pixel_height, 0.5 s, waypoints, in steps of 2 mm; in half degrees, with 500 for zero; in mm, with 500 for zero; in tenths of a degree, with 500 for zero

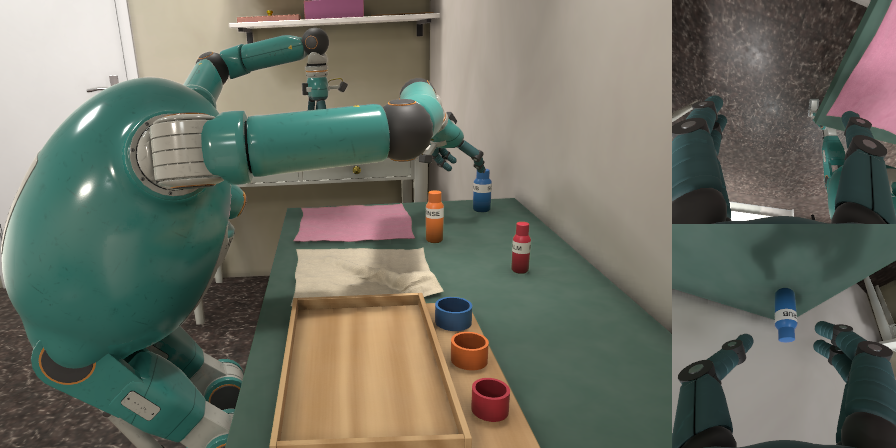R 283 288 1256, 52 73 45, -65 0 76, 68, tips 0 -44 146, 12 42 147, -12 42 147. L -55 239 1527, 0 100 0, 24 0 -97, 126, tips 0 75 145, 12 -74 147, -12 -74 147. Base. Camera 1196, -1 32 95, 100 4 0

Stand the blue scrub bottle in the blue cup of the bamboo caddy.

R470174440504496494501t500500500i500501500m500501500 B500500500
